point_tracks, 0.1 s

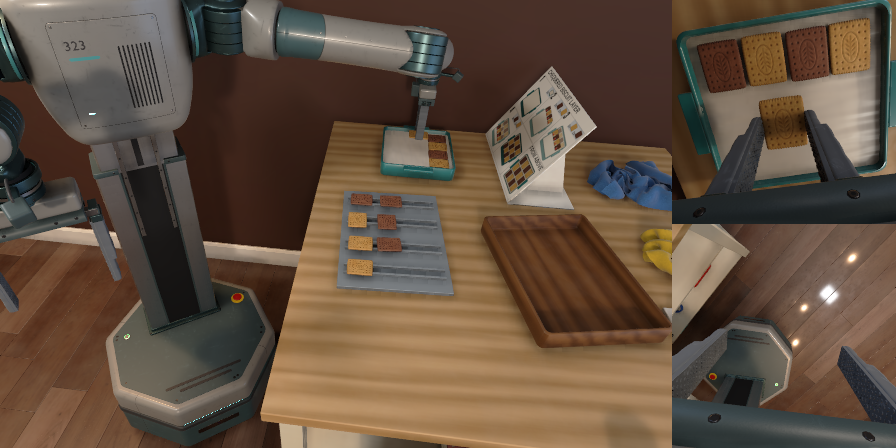R -406 92 665, -3 77 64, -88 28 -38, 128. L 269 -299 1437, -4 77 63, -12 62 -77, 47. Base. Camera 774, 3 -77 -64
0: (31.6, 222.8, 0.588)
1: (116.9, 268.4, 0.693)
2: (6.8, 301.1, 0.637)
10: (424.4, 95.4, 1.361)
11: (418.3, 135.7, 1.411)
12: (417.9, 126.1, 1.462)
base: (0.000, 0.000, 0.000)

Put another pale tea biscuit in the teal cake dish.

0: (31.7, 222.6, 0.588)
1: (116.9, 268.3, 0.693)
2: (6.8, 301.0, 0.637)
10: (423.7, 88.9, 1.405)
11: (418.0, 127.9, 1.457)
12: (417.6, 119.2, 1.505)
